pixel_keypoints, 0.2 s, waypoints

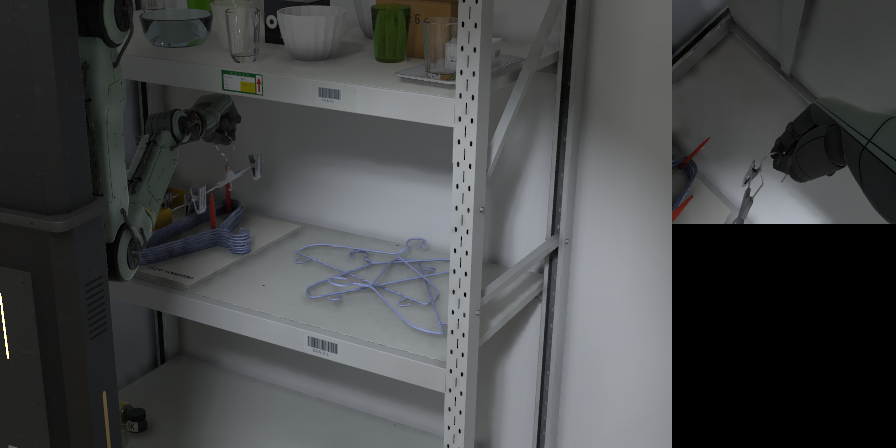R -240 -189 2310, 35 46 82, 19 -89 42, 0, tips 21 51 148, 31 62 150, 8 60 150, -14 51 68. Base. Camera 901, -1 -94 -35

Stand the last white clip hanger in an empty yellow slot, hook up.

R346318507371363508373351508t500513495i498493497m499493497r500500500 B500500500
